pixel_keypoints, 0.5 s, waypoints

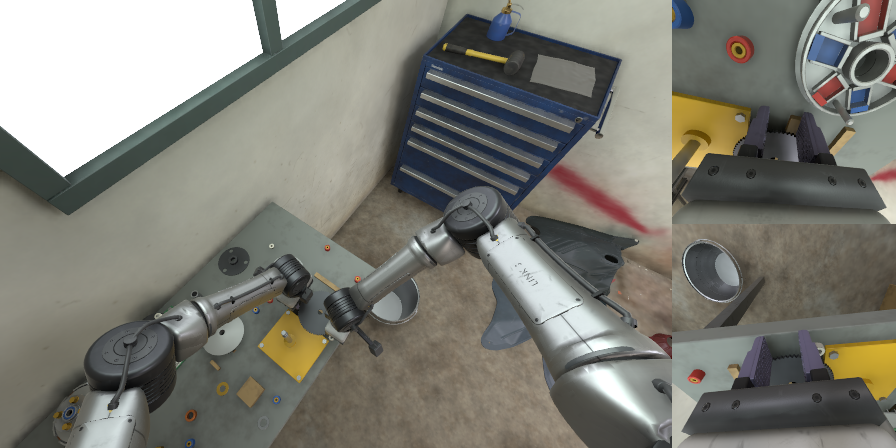R 20 278 772, 1 53 85, -54 72 -44, 36. L -109 207 815, -1 51 86, 52 -73 44, 36. Base. Head -24 59. Camera 825, 0 -52 -85

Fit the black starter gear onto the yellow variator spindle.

R506626446510632452500656456 L455577446466590451456612455 B500500500
